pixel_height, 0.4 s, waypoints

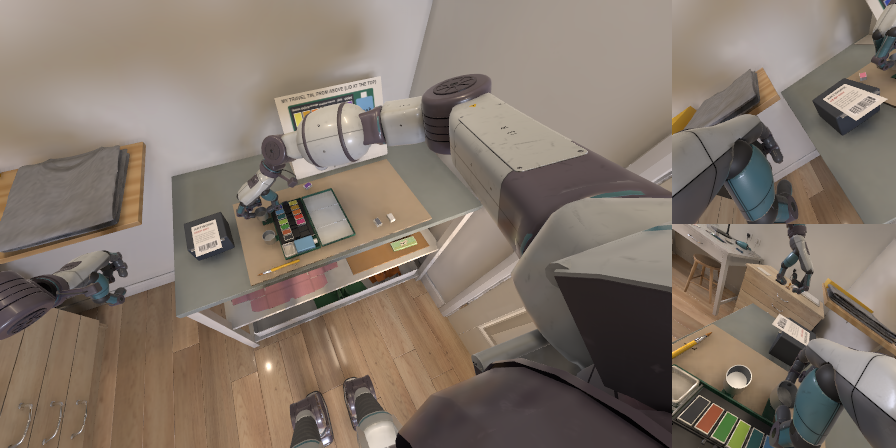R -255 678 494, 0 100 0, -93 0 -38, 20, tips 24 30 133, 26 85 135, 9 55 80. L -557 621 223, 0 100 -1, 38 -1 -92, 17, tips 24 -32 133, 26 -84 135, 8 -54 93. Camera 733, 0 83 55, 100 0 0

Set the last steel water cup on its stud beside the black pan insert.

R262216036500500499485t501506498i501493498m500501499 L123283112500500500501t500500500i500500500m500500500
